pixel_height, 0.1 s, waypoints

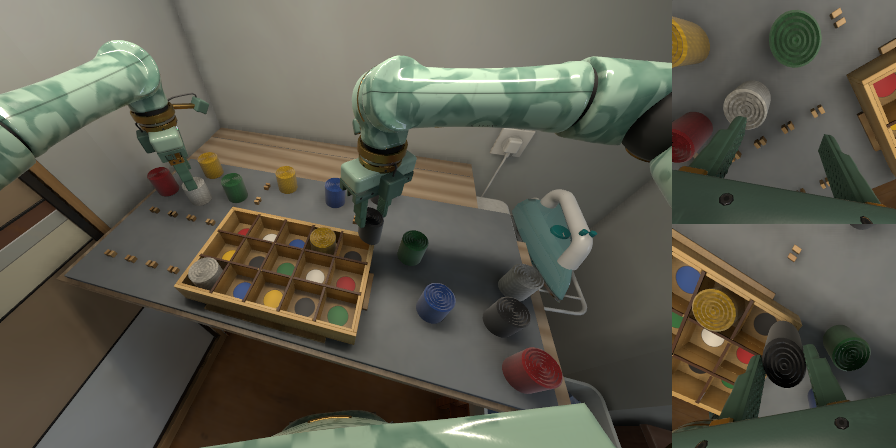R 66 341 312, 0 100 0, 86 0 50, 39. L -340 361 455, -1 100 0, 51 0 -86, 72. Base. Camera 491, 0 76 65, 100 0 0

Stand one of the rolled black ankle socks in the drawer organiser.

R356217150501500501496 L187174130 B500500500
